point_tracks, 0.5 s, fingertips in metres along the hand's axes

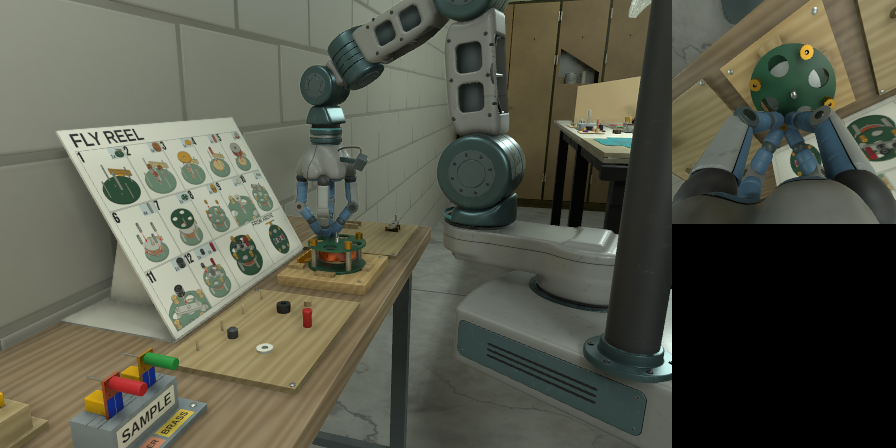R -18 5 957, 0 97 25, -100 -2 9, 9, tips 0 -14 157, 14 0 157, 0 14 157, -14 0 157. Base. Camera 317, -1 -97 -25
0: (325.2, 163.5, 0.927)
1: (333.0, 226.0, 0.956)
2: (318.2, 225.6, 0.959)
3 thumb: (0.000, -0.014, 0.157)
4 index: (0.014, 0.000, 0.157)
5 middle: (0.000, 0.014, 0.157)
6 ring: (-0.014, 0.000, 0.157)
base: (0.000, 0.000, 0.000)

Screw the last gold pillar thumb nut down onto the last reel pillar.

0: (325.3, 163.0, 0.927)
1: (328.0, 226.6, 0.948)
2: (324.1, 224.2, 0.966)
3 thumb: (0.000, -0.004, 0.152)
4 index: (0.002, 0.001, 0.150)
5 middle: (0.001, 0.000, 0.149)
6 ring: (0.001, 0.001, 0.148)
